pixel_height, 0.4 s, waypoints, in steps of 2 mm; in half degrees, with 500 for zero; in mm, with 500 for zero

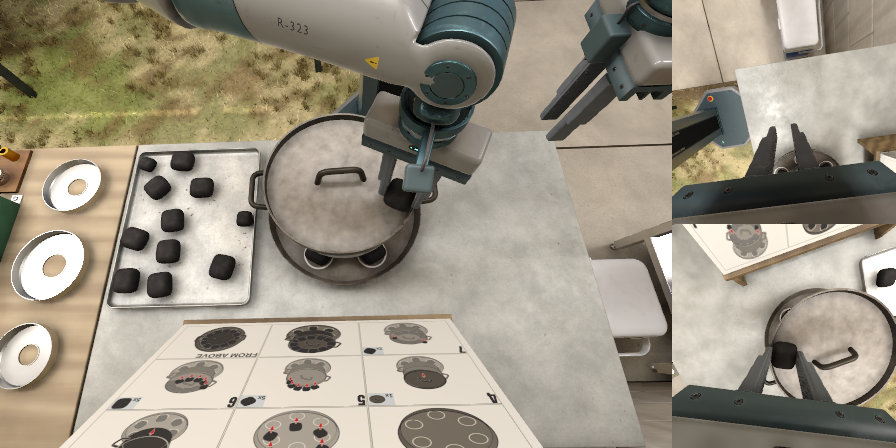R 86 445 214, -1 100 1, -90 -1 43, 43. L 314 400 304, 0 100 0, 2 0 -100, 27. Camera 1426, -3 94 34, 100 3 0

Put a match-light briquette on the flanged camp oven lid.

R399196483500500499497 L555121513
